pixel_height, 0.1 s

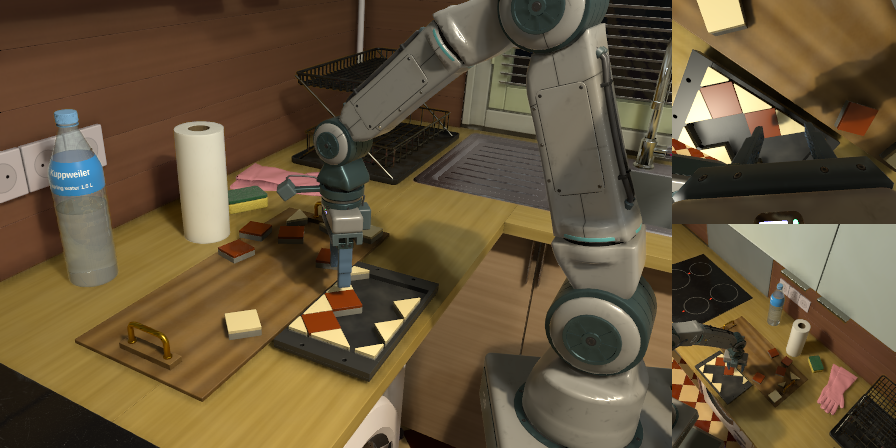R 16 495 868, 0 100 0, -17 0 99, 58. Base. Camera 559, 1 43 90, 100 -2 0

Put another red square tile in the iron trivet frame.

R336252067500514500500 B500500500
